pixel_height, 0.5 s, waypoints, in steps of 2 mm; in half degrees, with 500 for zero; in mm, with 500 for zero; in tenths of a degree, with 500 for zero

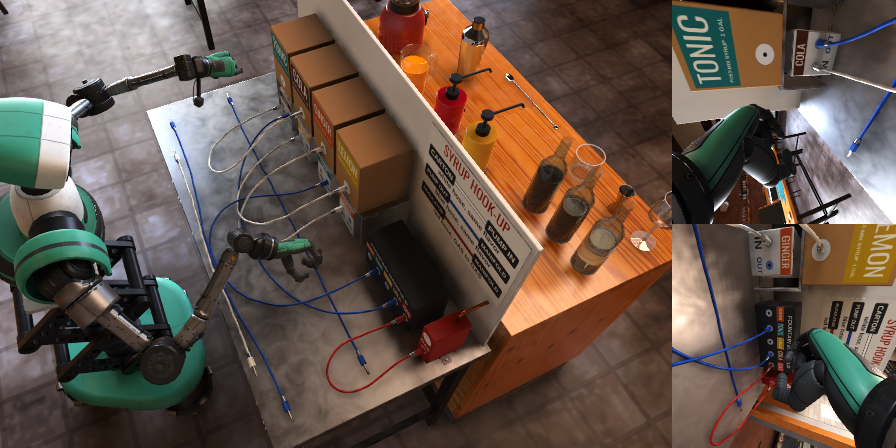R -62 1229 668, 54 67 -50, 68 0 73, 9, tips 17 29 106, 18 64 108, 7 43 75, -10 41 66, -22 39 60. L -366 1203 1409, -13 68 72, -98 0 -18, 10, tips 18 -29 107, 18 -64 108, 6 -44 74, -10 -40 66, -21 -39 60. Base. Camera 2192, 0 83 56, 100 0 0

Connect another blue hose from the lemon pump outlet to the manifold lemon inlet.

R326290468500533501501t500499500i500500500m500500500r500500500l500500500 L227073465499477500501t500500500i500500500m500500500r500500500l500500500 B500500500
